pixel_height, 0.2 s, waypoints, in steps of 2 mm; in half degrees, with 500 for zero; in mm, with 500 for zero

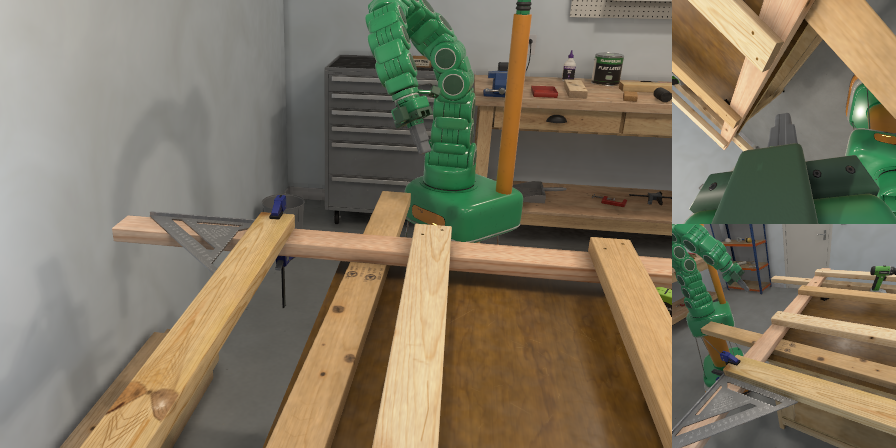R 224 481 1621, 33 87 -37, -52 50 69, 0. Camera 1608, 0 39 92, 100 0 0

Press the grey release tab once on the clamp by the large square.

R403154554493499493501
